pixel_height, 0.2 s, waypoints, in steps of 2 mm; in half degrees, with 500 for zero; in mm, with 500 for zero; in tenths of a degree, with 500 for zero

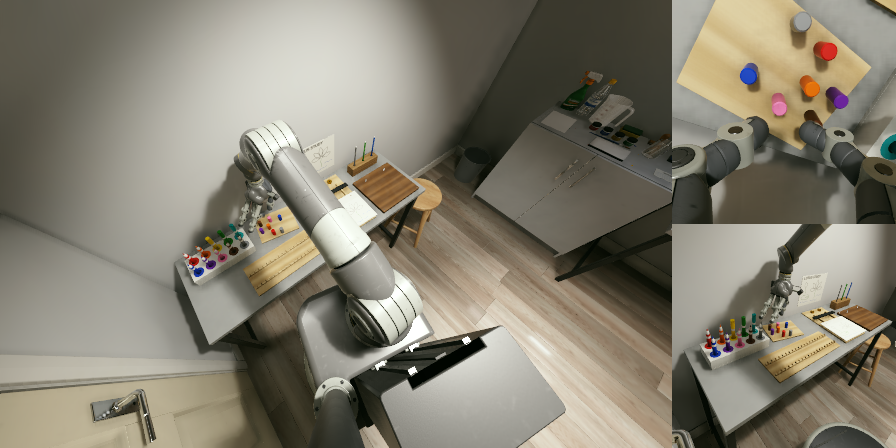R -327 852 605, -4 100 -8, -51 -8 -85, 26, tips 0 -26 176, 30 124 158, 0 24 178, -30 122 160. Base. Camera 1703, 0 85 53, 100 0 0

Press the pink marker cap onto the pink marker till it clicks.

R265211420499502501499t500500500i500502498m500500500r500503497 B500500500
